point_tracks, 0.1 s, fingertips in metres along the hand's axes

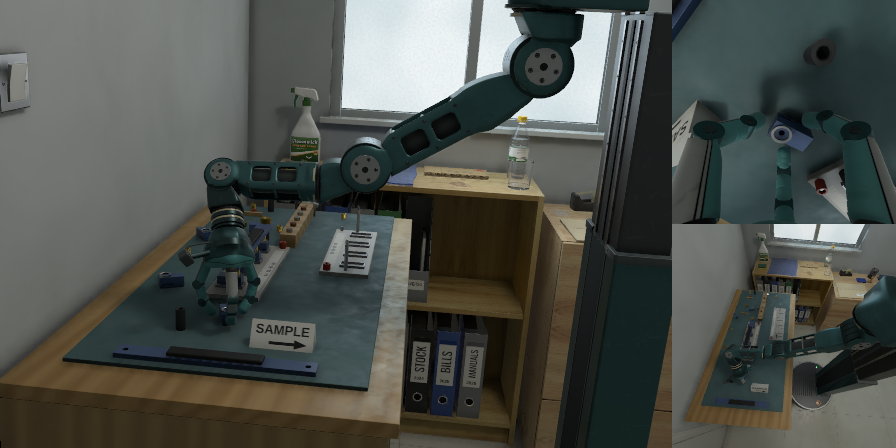R -198 159 1337, -4 96 27, -25 -27 93, 49, tips 0 -33 152, 29 17 152, -28 16 153. Base. Camera 1409, 5 -96 -27
0: (227.5, 247.1, 1.305)
1: (229.8, 316.5, 1.305)
2: (225.4, 302.2, 1.369)
3 thumb: (0.000, -0.033, 0.152)
4 index: (0.029, 0.017, 0.152)
5 middle: (-0.028, 0.016, 0.153)
base: (0.000, 0.000, 0.000)

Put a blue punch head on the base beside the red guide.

0: (227.5, 248.1, 1.306)
1: (229.7, 317.4, 1.305)
2: (225.3, 303.1, 1.370)
4 index: (0.029, 0.017, 0.153)
